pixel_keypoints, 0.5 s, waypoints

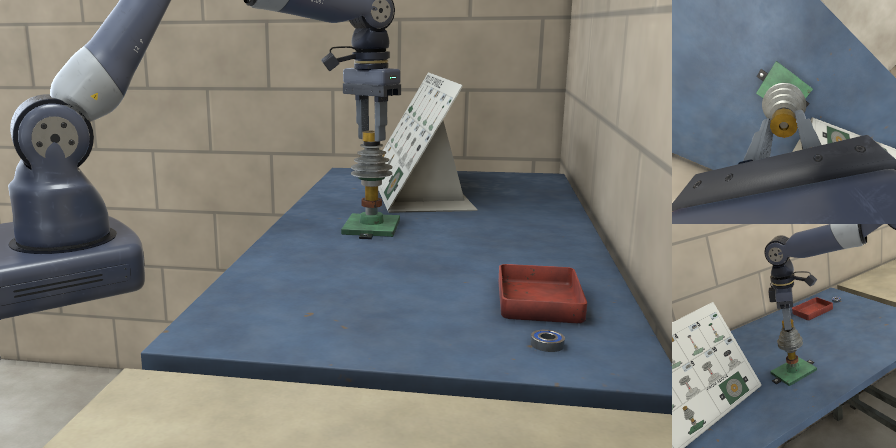R 68 -172 1353, 2 96 27, -66 -19 73, 34. Base. Camera 382, -1 -96 -27

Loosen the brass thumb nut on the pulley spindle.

R534268499540364513530364486 B500500500
